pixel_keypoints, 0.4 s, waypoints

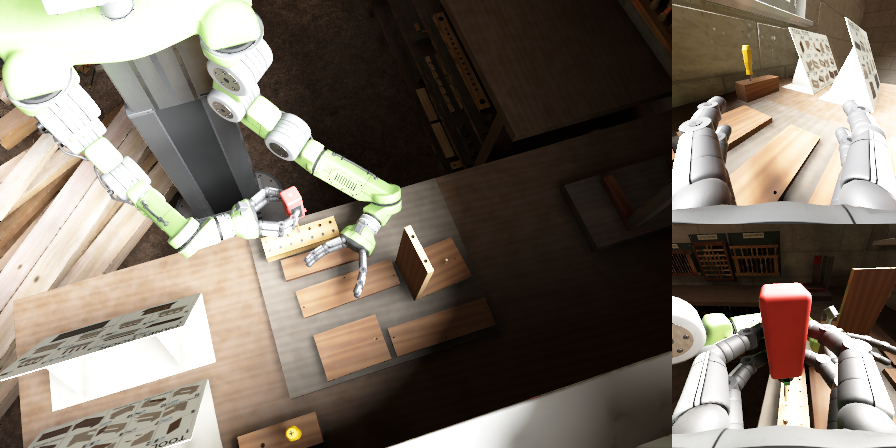R -112 -42 1286, 91 -29 28, 39 85 -36, 35, tips 19 -25 146, 18 26 146, -18 27 146, -18 -24 146. L -6 131 1329, -56 79 -27, -83 -50 25, 126, tips 18 74 147, 18 -73 147, -18 -74 147, -18 74 146. Base. Camera 2208, -2 -38 -92

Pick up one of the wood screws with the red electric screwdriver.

R407496505451465503457485507t500539478i500447467m500447467r500551466 L522520500t500500500i500501500m500501500r500500500 B500500500
